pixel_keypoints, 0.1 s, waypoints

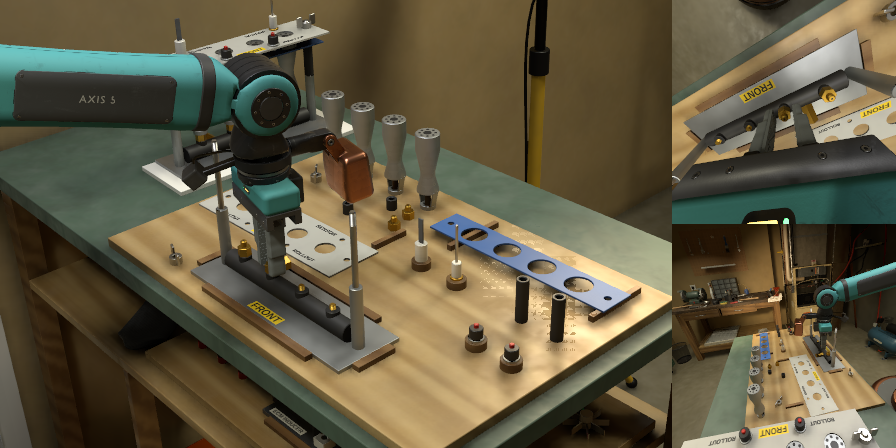R -82 45 1347, 5 87 48, -44 -42 79, 24. Camera 1608, -5 -87 -48

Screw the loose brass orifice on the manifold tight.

R428425500449558505421545495
